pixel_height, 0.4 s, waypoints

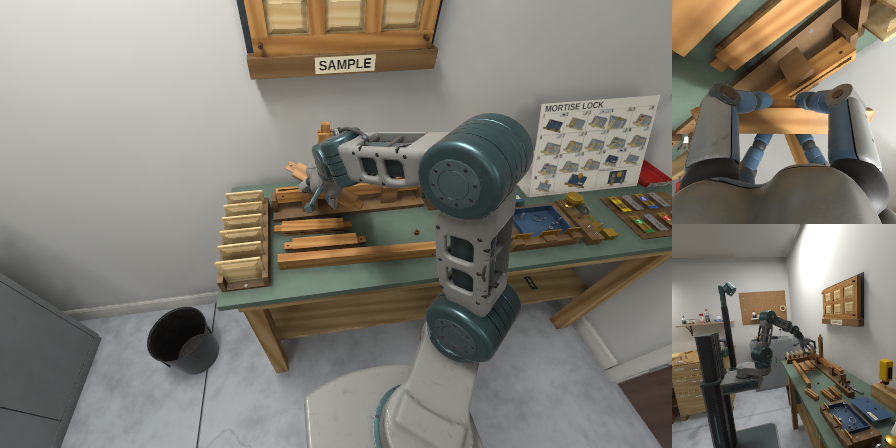R -30 545 626, -11 80 59, -29 -60 75, 50, tips 0 -34 155, 33 0 156, 0 35 156, -35 0 156. Base. Head -9 49. Camera 656, 0 75 66, 100 0 0

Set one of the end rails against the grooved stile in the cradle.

R293171151531526533485t500519492i469500484m500466483r533500483 B500500500
